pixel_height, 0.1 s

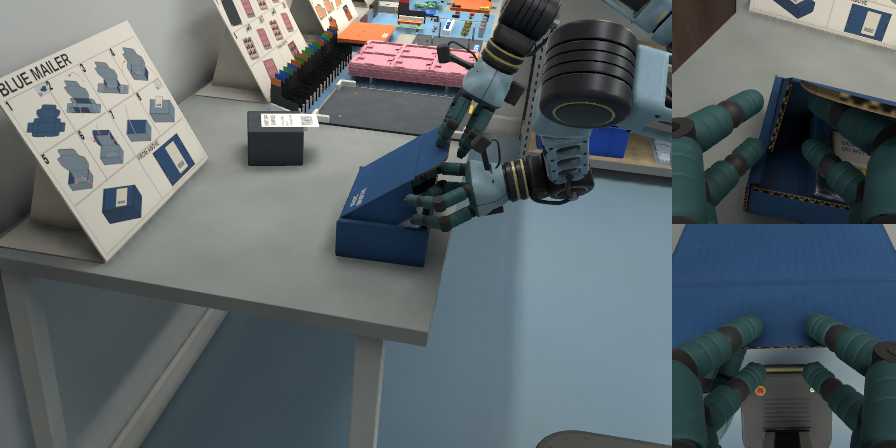R 202 416 1079, -37 93 8, 21 0 98, 26, tips 18 -21 131, 19 21 131, -19 21 131, -19 -21 131. L 142 485 997, -94 32 13, 7 -19 98, 27, tips 18 23 131, 19 -21 131, -19 -22 131, -19 20 131. Base. Camera 592, 2 47 88, 100 -4 0

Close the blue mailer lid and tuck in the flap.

R453139175500500500501t500500500i500500500m500501500r500500500 L434194123500498500501t501500500i500499500m500500500r500500500 B500500500
